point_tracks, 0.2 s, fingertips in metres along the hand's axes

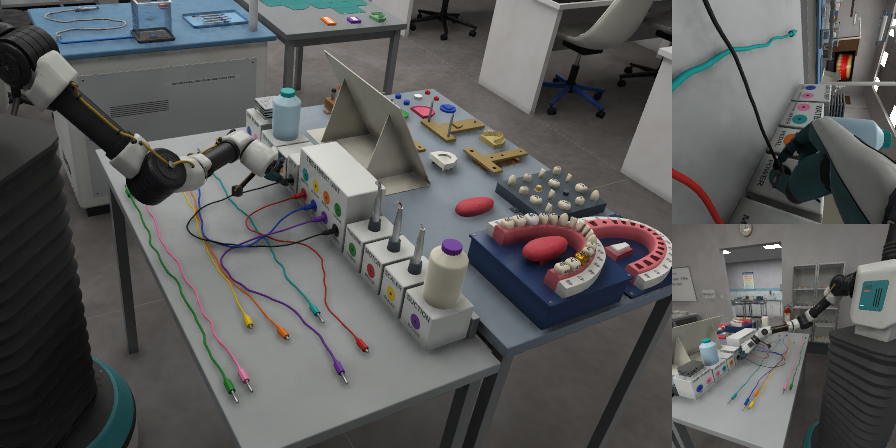R -147 -123 1864, 54 41 74, -53 -52 67, 5, tips 18 35 124, 16 65 126, 7 45 62, -10 43 56, -22 42 51. Base. Camera 1022, 9 -82 -57
0: (254.9, 158.0, 1.776)
1: (284.1, 180.8, 1.856)
2: (279.8, 176.5, 1.873)
3 thumb: (0.018, 0.035, 0.124)
4 index: (0.016, 0.065, 0.126)
5 middle: (0.007, 0.045, 0.062)
6 ring: (-0.010, 0.043, 0.056)
7 little: (-0.022, 0.042, 0.051)
base: (0.000, 0.000, 0.000)

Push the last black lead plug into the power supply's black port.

0: (255.0, 158.0, 1.776)
1: (284.9, 181.7, 1.853)
2: (279.2, 175.9, 1.876)
3 thumb: (0.016, 0.027, 0.124)
4 index: (0.015, 0.067, 0.126)
5 middle: (0.007, 0.043, 0.069)
6 ring: (-0.010, 0.041, 0.062)
7 little: (-0.021, 0.040, 0.054)
